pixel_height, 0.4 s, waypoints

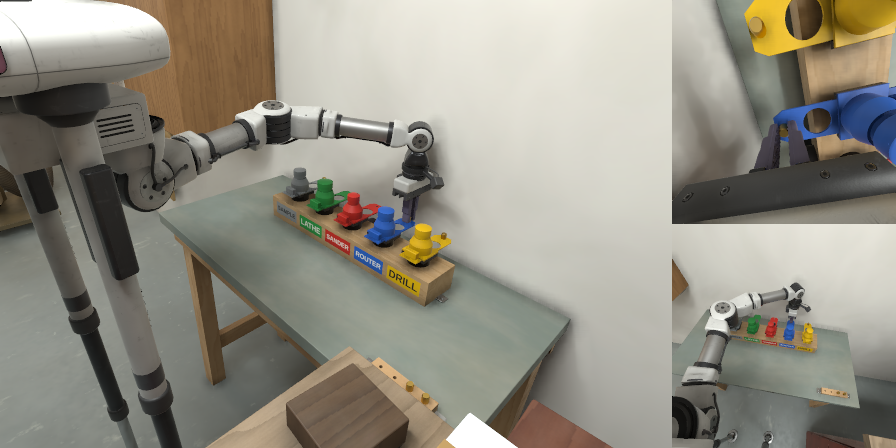R 216 529 987, 0 100 0, -72 0 -69, 12. Base. Camera 640, 2 49 87, 100 -3 0

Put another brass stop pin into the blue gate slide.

R408216109500500500512 B500500500
